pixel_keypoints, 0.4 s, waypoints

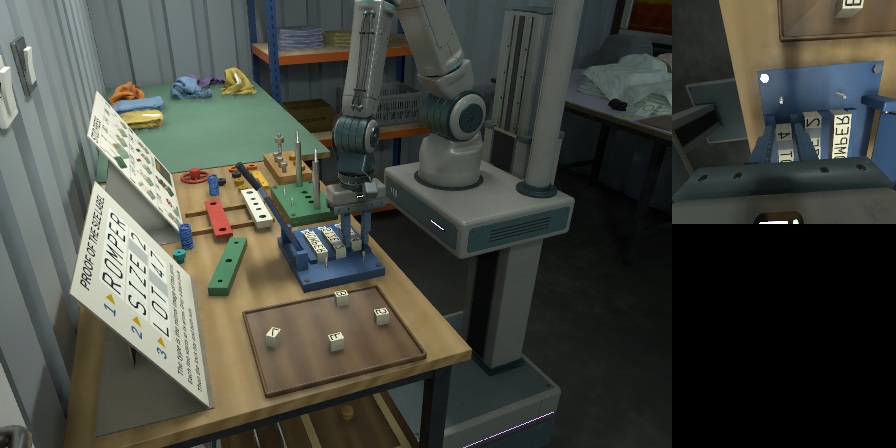R 41 31 1080, 1 89 45, -94 17 -31, 29. Base. Camera 569, -1 -89 -46

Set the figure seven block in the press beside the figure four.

R519434493528511492510516495 B500500500
